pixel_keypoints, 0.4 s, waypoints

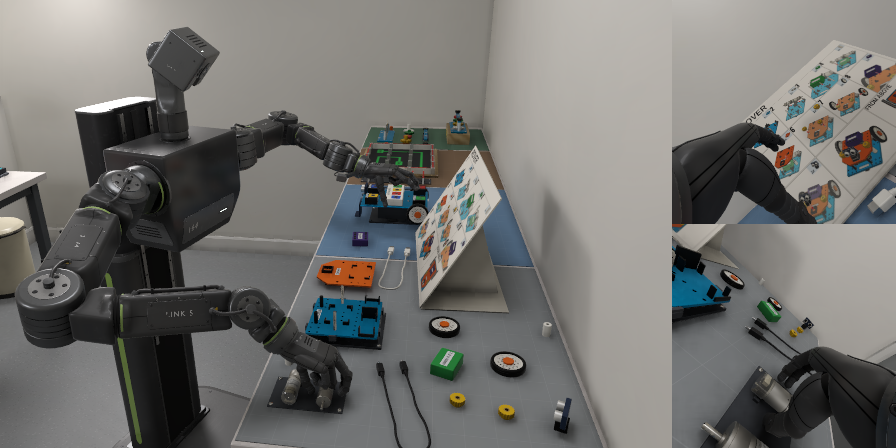R -17 282 956, 17 92 35, 97 -10 -21, 40, tips 13 13 104, 20 66 105, 5 66 105, -8 34 56, -18 33 50. L 174 -78 1499, 55 82 16, -78 44 44, 81, tips 13 11 103, 20 -89 104, 5 -89 105, -9 -33 56, -18 -32 50. Base. Camera 645, -1 -92 -38

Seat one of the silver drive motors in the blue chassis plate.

R477654500482742496496742504t500512500i500486500m500487500r500501500l500499501 L539400500t500500500m500500500r500500500l500500501
